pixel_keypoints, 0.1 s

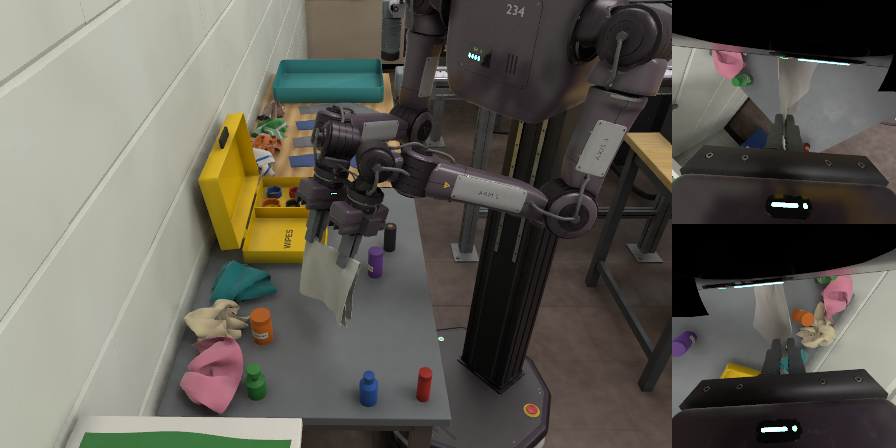R -46 24 1110, -25 89 39, -75 7 -66, 9. L 17 71 1045, -25 88 39, 75 -8 66, 4. Base. Camera 905, -2 -81 -59

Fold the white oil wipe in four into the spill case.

R491435500480515498473516502 L524470499510552497503553501 B500500500
